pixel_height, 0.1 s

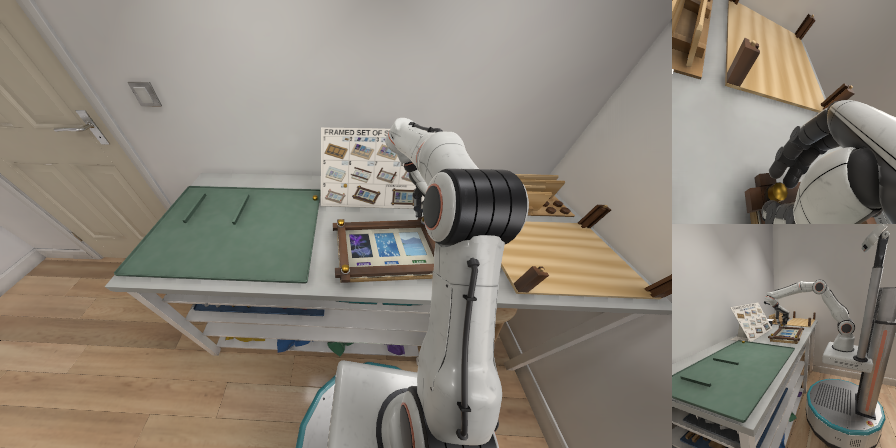R 317 537 574, 0 100 -1, 83 -1 -55, 26, tips 22 43 176, 34 90 178, 9 90 178, -14 57 93, -30 55 84. Base. Camera 609, 0 71 70, 100 0 0

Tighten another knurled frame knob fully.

R425214074501452500501t500500501i500501501m500499500r500500499l500501500 B500500500
